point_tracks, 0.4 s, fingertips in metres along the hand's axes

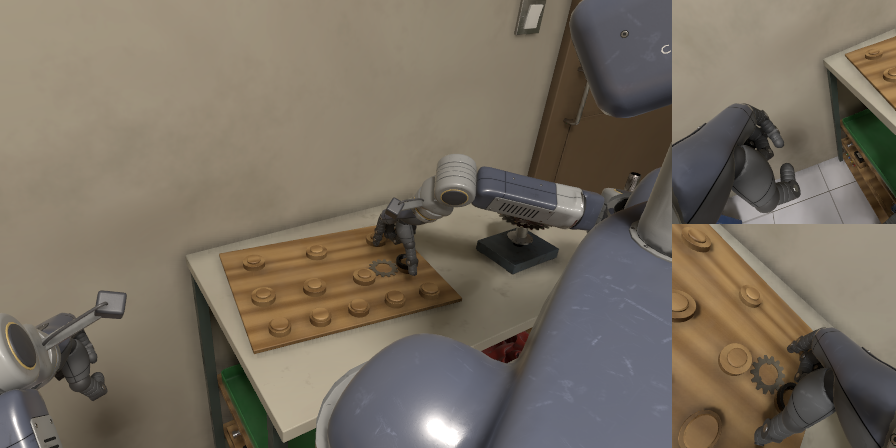R 115 61 989, -3 86 51, -53 -44 72, 71, tips 15 -12 123, 15 105 124, 6 44 75, -10 40 66, -21 39 60. L -303 189 628, 18 69 71, 53 54 -66, 11, tips 17 -28 107, 18 -65 108, 6 -44 74, -10 -40 66, -21 -39 60. Base. Camera 1405, 4 -86 -51
0: (398.6, 200.4, 0.928)
1: (407.4, 265.1, 0.956)
2: (379.0, 242.8, 1.021)
3 thumb: (0.015, -0.012, 0.123)
4 index: (0.015, 0.105, 0.124)
5 middle: (0.006, 0.044, 0.075)
6 ring: (-0.010, 0.040, 0.066)
7 little: (-0.021, 0.039, 0.060)
10: (39.8, 320.2, 0.544)
11: (98.8, 381.2, 0.618)
12: (93.5, 363.1, 0.639)
13 thumb: (0.017, -0.028, 0.107)
14 index: (0.018, -0.065, 0.108)
15 middle: (0.006, -0.044, 0.074)
16 ring: (-0.010, -0.040, 0.066)
17 little: (-0.021, -0.039, 0.060)
base: (0.000, 0.000, 0.000)

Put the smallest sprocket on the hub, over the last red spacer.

0: (398.2, 204.8, 0.932)
1: (403.0, 266.0, 0.968)
2: (382.1, 249.3, 1.017)
3 thumb: (0.015, 0.005, 0.122)
4 index: (0.015, 0.090, 0.124)
5 middle: (0.006, 0.044, 0.074)
7 little: (-0.021, 0.039, 0.059)
10: (39.9, 320.1, 0.544)
11: (98.9, 381.2, 0.618)
12: (93.6, 363.0, 0.639)
14 index: (0.018, -0.066, 0.108)
